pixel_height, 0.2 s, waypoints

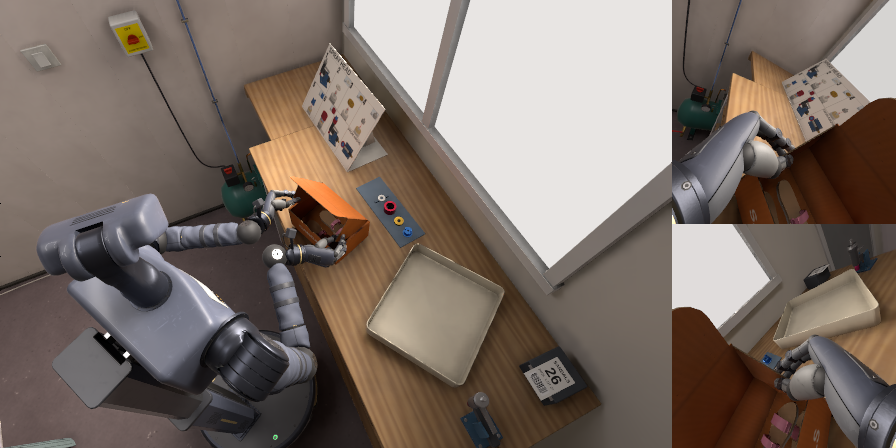R -6 1082 576, 53 35 77, 80 7 -59, 0, tips 14 40 125, 25 52 125, 6 52 125, -10 43 56, -22 42 51. L -155 1080 734, 87 33 37, 43 -12 -89, 0, tips 13 -39 124, 24 -51 126, 6 -53 125, -10 -43 56, -22 -41 51. Base. Camera 1223, -2 86 50, 100 2 0

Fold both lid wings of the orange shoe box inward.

R339238134499502500500t503520492i497491496m499492496r500500500l500500500 L295199133498502502500t506480492i497512495m500509495r500500500l500500500 B500500501
